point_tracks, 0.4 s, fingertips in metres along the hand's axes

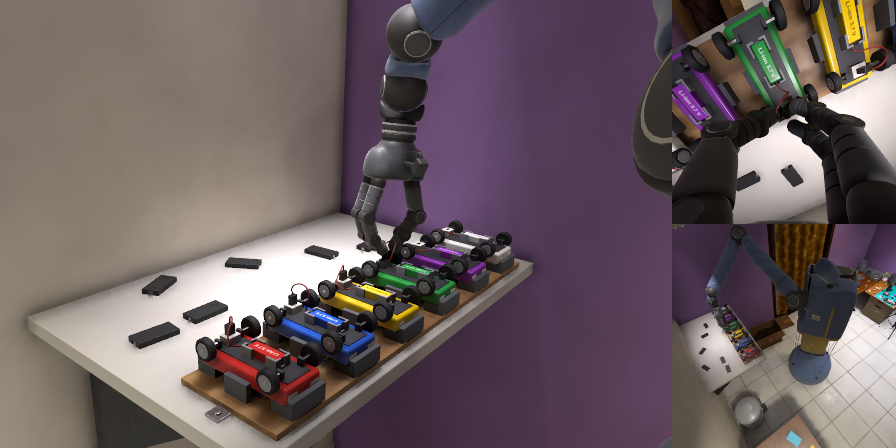R 89 30 1014, -9 97 20, -92 0 -40, 11, tips 0 -18 177, 15 16 178, -15 16 178. Base. Camera 1231, 3 -95 -31
0: (393.2, 172.4, 0.990)
1: (393.3, 239.9, 1.020)
2: (377.7, 240.0, 1.008)
3 thumb: (0.000, -0.018, 0.177)
4 index: (0.015, 0.016, 0.178)
5 middle: (-0.015, 0.016, 0.178)
base: (0.000, 0.000, 0.000)

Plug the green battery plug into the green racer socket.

0: (387.6, 171.5, 0.995)
1: (388.5, 238.6, 1.026)
2: (373.8, 239.4, 1.010)
4 index: (0.015, 0.017, 0.178)
